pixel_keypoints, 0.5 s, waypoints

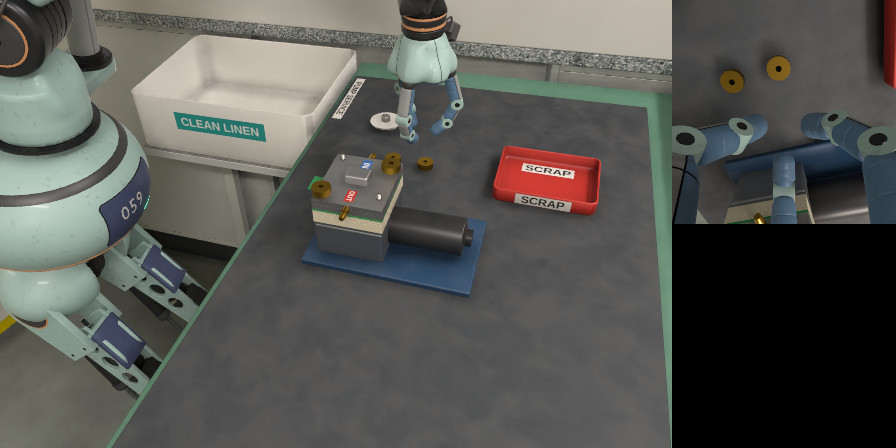R 127 -146 904, 6 75 66, 44 57 -69, 30, tips 0 -23 146, 20 11 147, -20 11 147. Base. Camera 603, -6 -75 -66

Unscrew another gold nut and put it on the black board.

R568225400578336408555362410t500500500i500500501m500500500 B500500500
